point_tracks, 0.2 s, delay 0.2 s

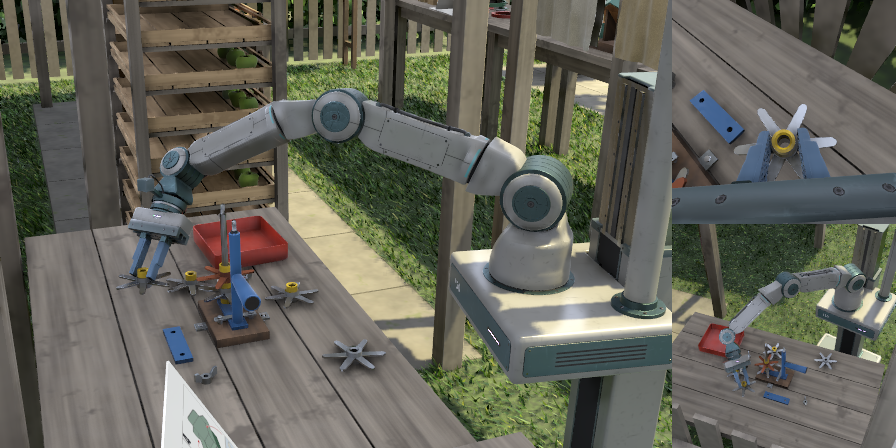R -368 91 1620, -27 90 -33, -92 -15 35, 28. Camera 791, 1 -93 -38
0: (164.1, 214.1, 1.660)
1: (153.4, 272.6, 1.611)
2: (132.4, 268.4, 1.628)

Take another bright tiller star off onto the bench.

0: (166.5, 241.9, 1.681)
1: (151.6, 299.7, 1.635)
2: (136.2, 295.9, 1.650)
